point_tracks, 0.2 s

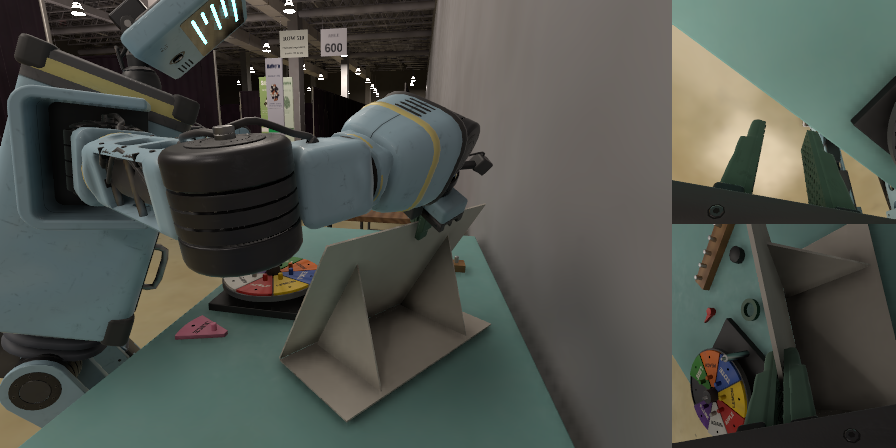R 147 11 644, 3 60 80, 55 66 -51, 3. L -252 -44 1173, 0 97 25, 22 25 -94, 32. Base. Camera 433, 0 -96 -27
0: (430.1, 182.8, 0.548)
1: (413.5, 225.1, 0.649)
2: (422.1, 233.6, 0.638)
10: (255.3, 172.3, 1.143)
11: (257.5, 211.1, 1.149)
12: (257.3, 207.7, 1.198)
base: (0.000, 0.000, 0.000)

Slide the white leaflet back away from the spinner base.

0: (435.6, 178.9, 0.533)
1: (415.1, 223.4, 0.633)
2: (423.4, 230.9, 0.624)
10: (255.1, 172.3, 1.142)
11: (257.4, 211.1, 1.148)
12: (257.2, 207.7, 1.197)
